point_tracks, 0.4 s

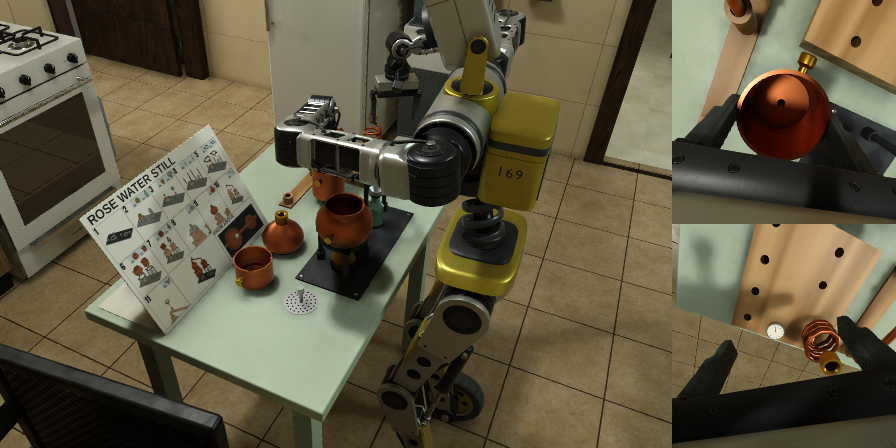R 164 -301 1628, 0 79 62, -99 9 -12, 108. L -21 -153 1555, 7 61 79, 97 16 -20, 88. Base. Camera 945, 0 -78 -62
0: (395.9, 76.4, 1.554)
1: (415.0, 114.8, 1.636)
2: (370.7, 118.0, 1.620)
10: (323.4, 134.0, 1.460)
11: (346.6, 169.1, 1.544)
12: (308.0, 163.7, 1.566)
base: (0.000, 0.000, 0.000)

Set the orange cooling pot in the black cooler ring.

0: (396.0, 76.3, 1.553)
1: (415.1, 114.8, 1.635)
2: (370.8, 117.9, 1.620)
10: (328.4, 103.9, 1.401)
11: (350.3, 141.8, 1.486)
12: (313.9, 137.0, 1.506)
